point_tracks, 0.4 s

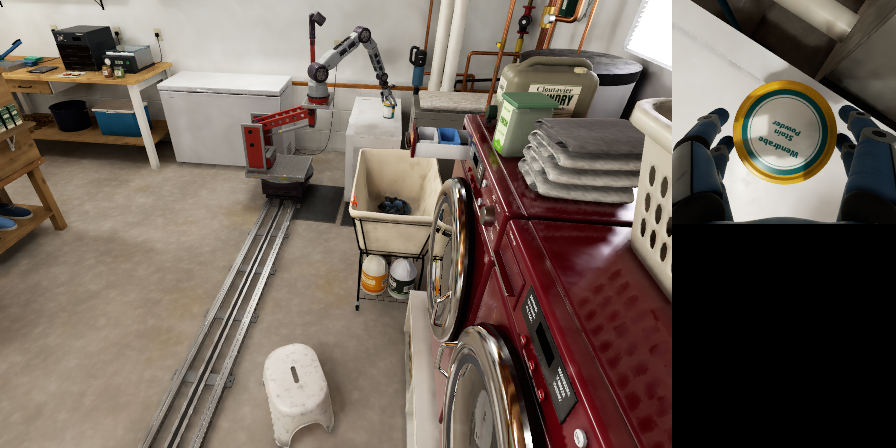R 454 -1021 3259, 34 65 68, 45 52 -72, 123, tips 19 -69 147, 18 70 146, -18 69 147, -18 -70 147. Base. Camera 1785, 1 -82 -58
0: (385.0, 90.0, 3.178)
1: (383.9, 100.1, 3.311)
2: (393.3, 105.1, 3.207)
3: (0.019, -0.069, 0.147)
4: (0.018, 0.070, 0.146)
5: (-0.018, 0.069, 0.147)
6: (-0.018, -0.070, 0.147)
base: (0.000, 0.000, 0.000)

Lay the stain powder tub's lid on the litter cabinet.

0: (388.6, 87.8, 3.183)
1: (384.2, 99.5, 3.309)
2: (393.5, 104.4, 3.205)
3: (0.019, -0.070, 0.147)
4: (0.018, 0.069, 0.147)
5: (-0.018, 0.070, 0.146)
6: (-0.018, -0.069, 0.147)
